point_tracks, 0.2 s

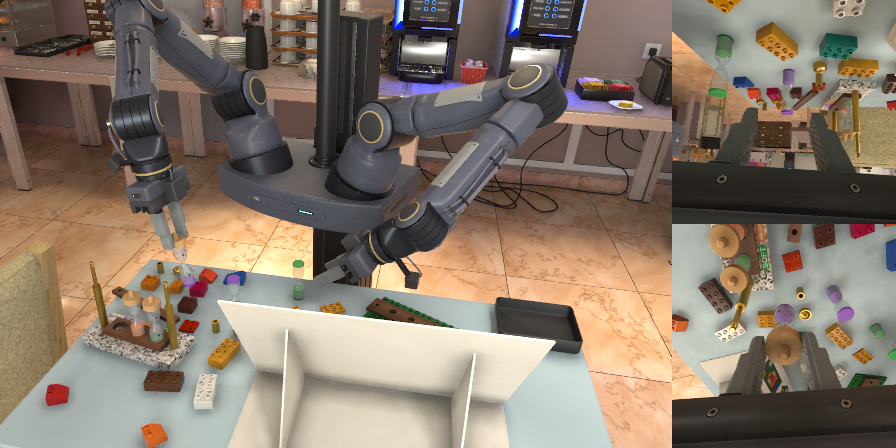R -295 24 1004, 16 90 41, 35 -44 83, 32. L -18 94 1052, -74 41 54, -38 41 -83, 46. Base. Camera 742, 3 -88 -48
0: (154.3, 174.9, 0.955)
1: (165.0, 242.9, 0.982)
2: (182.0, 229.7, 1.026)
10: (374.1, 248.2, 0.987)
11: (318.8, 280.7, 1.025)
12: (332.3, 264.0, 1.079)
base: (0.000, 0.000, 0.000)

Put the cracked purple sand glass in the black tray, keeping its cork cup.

0: (183.6, 181.2, 0.974)
1: (203.2, 243.5, 1.009)
2: (209.2, 238.5, 1.026)
10: (361.1, 249.3, 0.982)
11: (301.5, 275.2, 1.016)
12: (315.4, 258.0, 1.070)
